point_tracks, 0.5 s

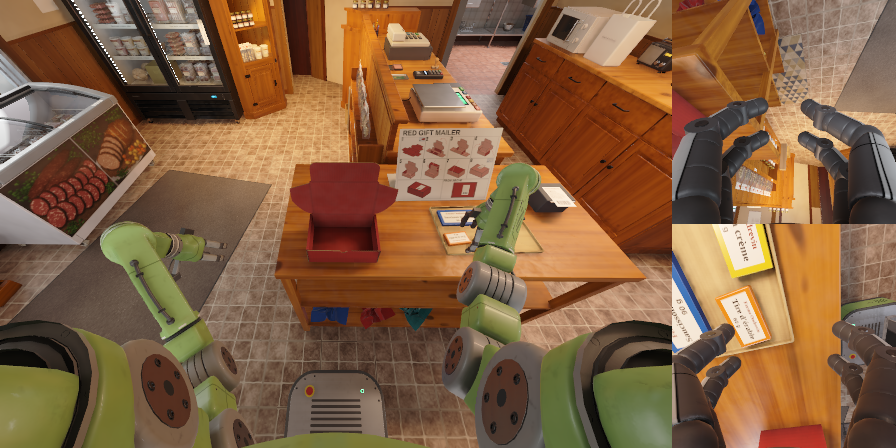R 462 45 766, 0 62 79, -17 78 -61, 92, tips 19 -54 147, 18 54 147, -18 53 147, -18 -54 146. L -380 80 698, 15 17 97, -97 -15 18, 30, tips 18 23 147, 18 -23 147, -18 -23 147, -18 23 147. Base. Head 0 52. Camera 1599, 0 -62 -79
0: (489.2, 213.4, 0.672)
1: (467.1, 223.6, 0.800)
2: (473.6, 250.1, 0.732)
3: (0.019, -0.054, 0.147)
4: (0.018, 0.054, 0.147)
5: (-0.018, 0.053, 0.147)
6: (-0.018, -0.054, 0.146)
10: (181.5, 246.1, 0.581)
11: (206.1, 247.5, 0.702)
12: (220.0, 250.2, 0.693)
13: (0.018, 0.023, 0.147)
14: (0.018, -0.023, 0.147)
15: (-0.018, -0.023, 0.147)
16: (-0.018, 0.023, 0.147)
base: (0.000, 0.000, 0.000)
head: (0.000, 0.902)

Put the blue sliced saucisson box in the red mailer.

0: (488.8, 213.3, 0.671)
1: (466.8, 223.5, 0.800)
2: (473.3, 250.1, 0.732)
5: (-0.018, 0.054, 0.147)
10: (181.3, 246.1, 0.581)
11: (206.0, 247.5, 0.703)
12: (219.9, 250.2, 0.694)
base: (0.024, -0.065, 0.070)
